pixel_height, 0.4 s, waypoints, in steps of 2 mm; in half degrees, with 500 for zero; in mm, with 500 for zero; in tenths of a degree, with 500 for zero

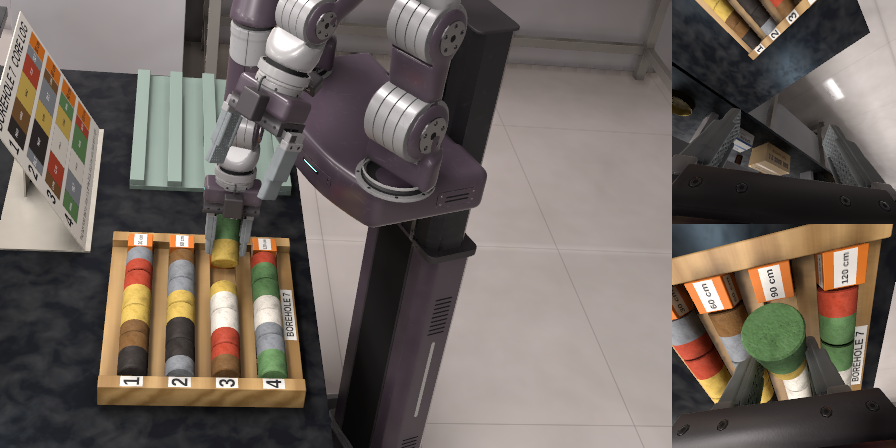R -47 1130 1475, -3 99 -13, 99 5 9, 47. L -24 786 1189, -28 92 -28, 71 0 -71, 94. Base. Camera 2080, 7 58 81, 99 -13 0

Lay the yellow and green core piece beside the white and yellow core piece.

R224246474465499498486 L242170647500500500500 B501499500
